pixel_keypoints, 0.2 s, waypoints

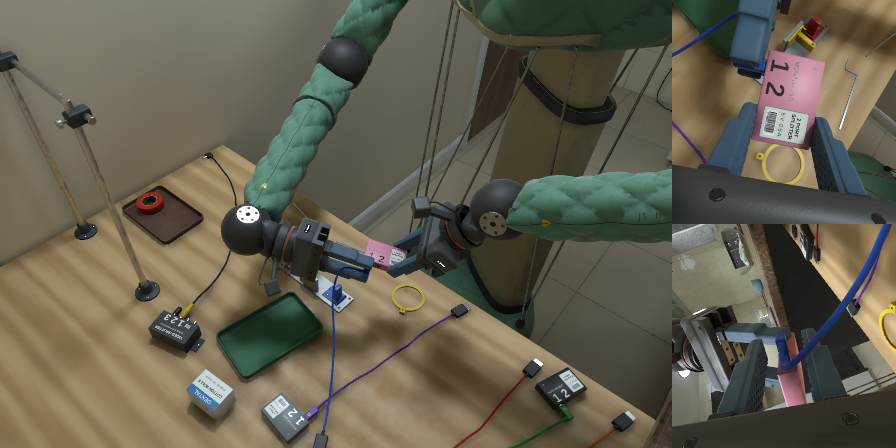R 47 75 850, 95 31 -5, -16 61 78, 30. L 106 58 862, -61 37 70, 27 -73 63, 44. Camera 800, 0 -71 -70

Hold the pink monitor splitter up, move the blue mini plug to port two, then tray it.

R460533499528560514525570487 L615511500564532497557569504
